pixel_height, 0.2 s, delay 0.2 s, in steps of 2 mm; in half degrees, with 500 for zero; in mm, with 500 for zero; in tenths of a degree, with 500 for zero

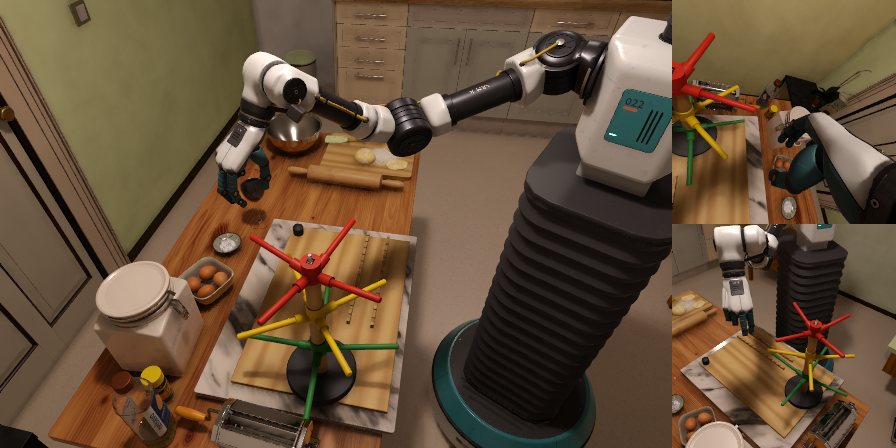R -182 542 675, 9 99 5, -74 10 -66, 43, tips 15 18 124, 23 76 126, 6 76 126, -10 40 66, -21 39 60. Base. Camera 1712, -2 69 73, 100 3 0

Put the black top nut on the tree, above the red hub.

R259194549507507501501t500499500i500500500m500500500r500500499l500500500 B500500500
